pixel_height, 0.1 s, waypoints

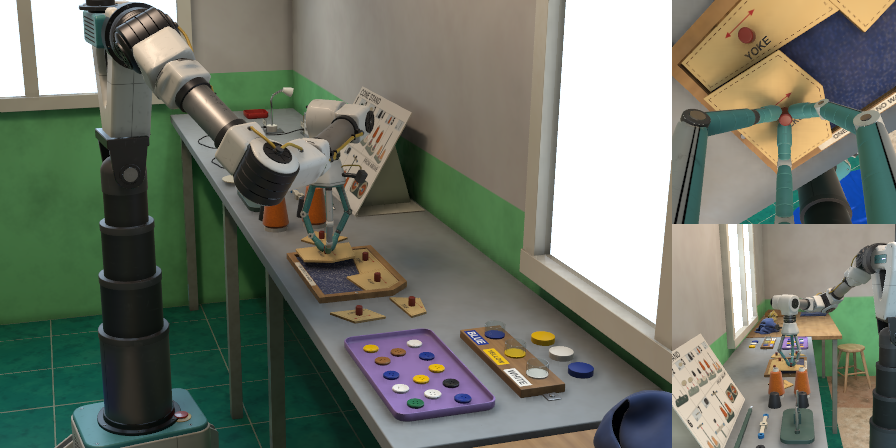R -22 717 2142, 0 100 -1, -80 -1 -59, 8, tips 0 -9 198, 10 6 199, -9 6 199. Base. Camera 758, 0 30 96, 100 0 0

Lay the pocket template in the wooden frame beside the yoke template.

R327250033498501502508t500518493i475486488m524486488 B500500500
